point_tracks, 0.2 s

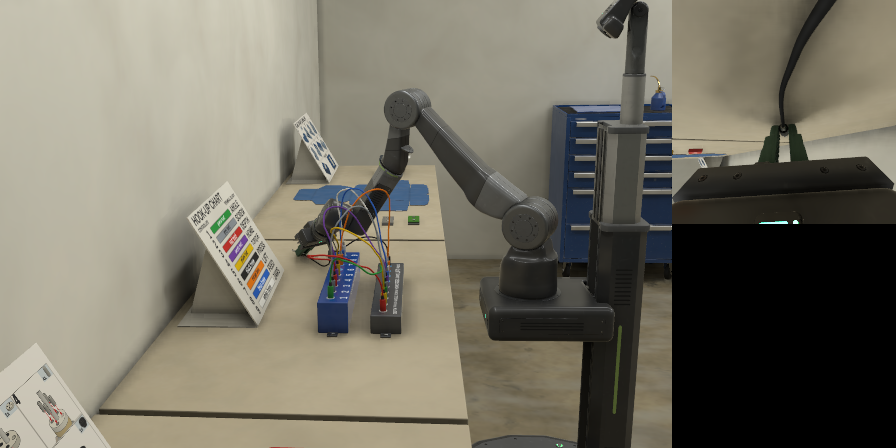R -102 82 2365, -45 49 75, -79 17 -59, 12. Base. Camera 1487, -2 -97 -25
0: (318.6, 231.3, 2.275)
1: (305.4, 249.4, 2.374)
2: (296.7, 251.4, 2.355)
base: (0.000, 0.000, 0.000)

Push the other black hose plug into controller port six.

0: (317.1, 220.0, 2.270)
1: (303.3, 239.5, 2.366)
2: (297.9, 240.8, 2.354)
